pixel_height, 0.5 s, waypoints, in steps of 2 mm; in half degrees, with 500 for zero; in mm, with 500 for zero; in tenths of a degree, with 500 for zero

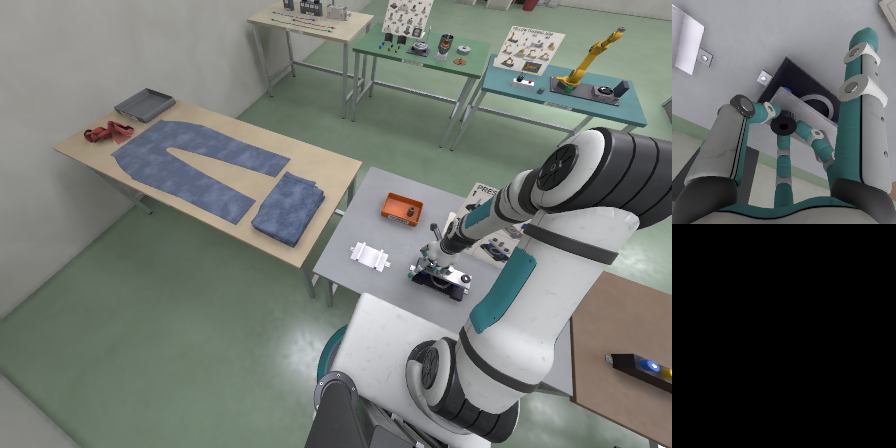R 374 827 315, 0 100 -1, 71 -1 -70, 26, tips 0 -21 145, 100 -32 140, 12 17 145, -13 17 146, -100 -33 140. Base. Camera 1790, 0 86 51, 100 0 0

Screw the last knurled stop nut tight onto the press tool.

R431263481500607499487t500499500i500500500m499500500r499500500l500500501 B501500500
